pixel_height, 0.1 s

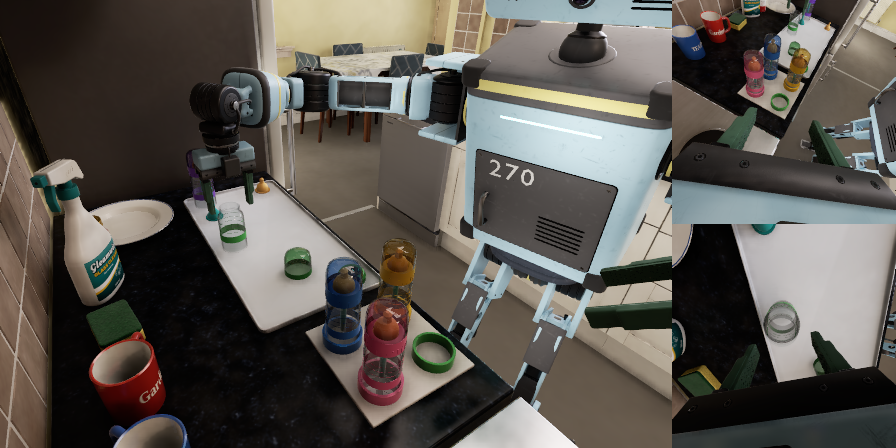R -220 390 733, 0 100 0, 83 0 56, 73. L 295 278 318, -61 61 51, 64 0 77, 74. Base. Camera 516, 0 52 86, 100 -1 0

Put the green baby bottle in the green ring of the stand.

R229206108500499500500 L608294238
